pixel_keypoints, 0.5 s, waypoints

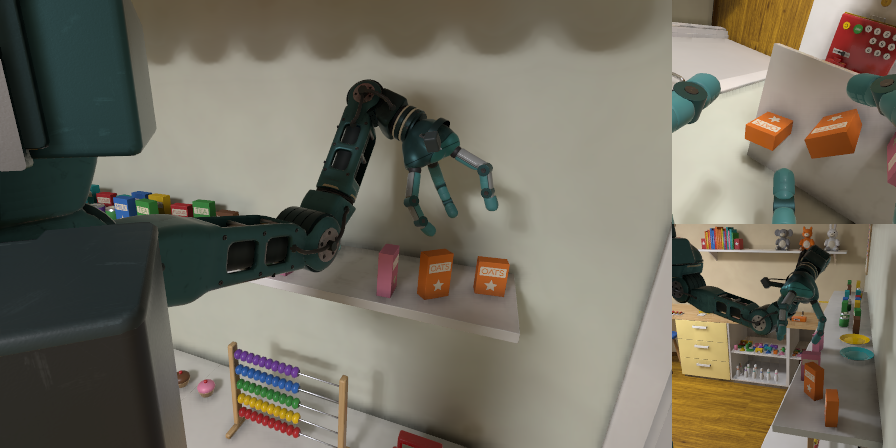R 199 -18 611, 41 91 5, -69 27 67, 97, tips 0 -57 153, 49 28 153, -49 28 153. Camera 353, 2 -95 -31

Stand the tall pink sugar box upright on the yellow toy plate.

R494416640556463670513511617t500501499i499500500m501500500
